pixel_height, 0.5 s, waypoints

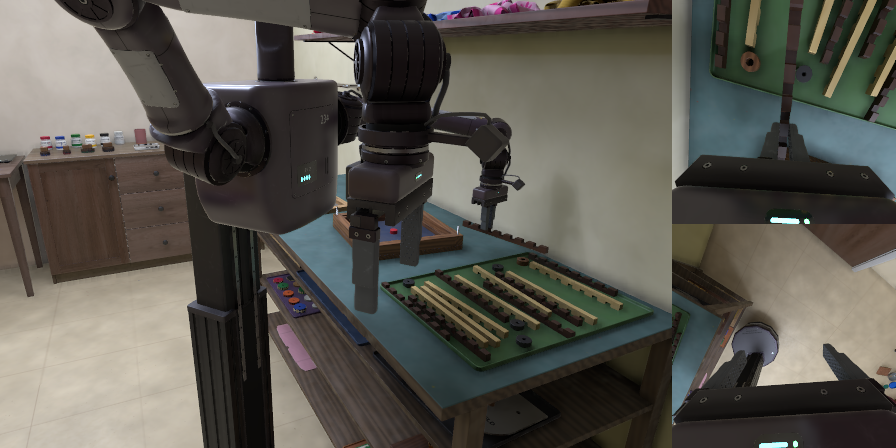R 56 214 443, 0 100 -1, -46 -1 -89, 110. L 461 489 1358, 0 100 -1, -81 0 -58, 12. Base. Camera 608, 0 34 94, 100 0 0

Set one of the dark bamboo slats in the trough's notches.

R391280391501500500500 L487224121501500500488 B452532584
